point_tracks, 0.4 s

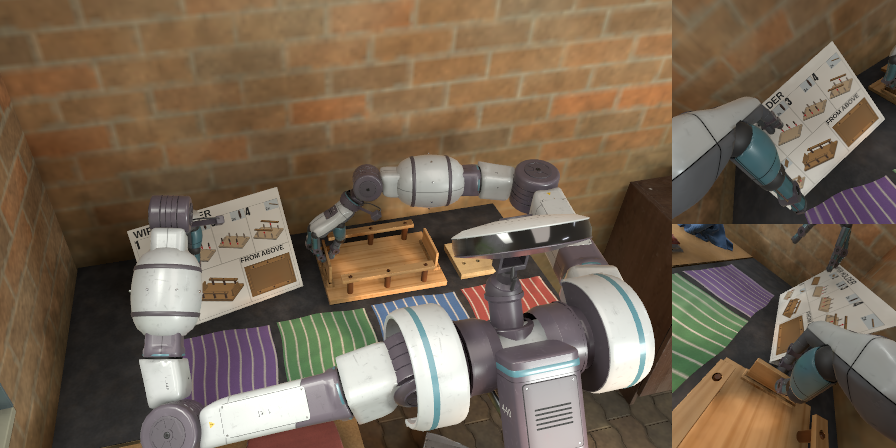R -29 88 1734, -3 77 63, -97 13 -20, 3, tips 22 45 153, 30 68 154, 6 68 155. L -355 75 1513, 1 77 63, 22 62 -75, 119, tips 21 14 152, 30 -130 154, 6 -130 154. Base. Camera 1261, -1 -77 -63
0: (325.8, 221.1, 1.658)
1: (329.0, 252.8, 1.736)
2: (321.2, 253.9, 1.731)
3: (0.022, 0.045, 0.153)
4: (0.030, 0.068, 0.154)
5: (0.006, 0.068, 0.155)
10: (186.1, 215.5, 1.437)
11: (195.3, 271.5, 1.461)
12: (192.8, 235.3, 1.565)
13: (0.021, 0.014, 0.152)
14: (0.030, -0.130, 0.154)
15: (0.006, -0.130, 0.154)
base: (0.000, 0.000, 0.000)

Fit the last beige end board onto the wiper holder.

0: (325.2, 221.8, 1.660)
1: (327.8, 253.5, 1.738)
2: (321.0, 254.5, 1.733)
3: (0.023, 0.058, 0.149)
4: (0.030, 0.060, 0.151)
5: (0.007, 0.063, 0.153)
10: (186.1, 215.5, 1.437)
11: (195.3, 271.5, 1.461)
12: (192.8, 235.3, 1.566)
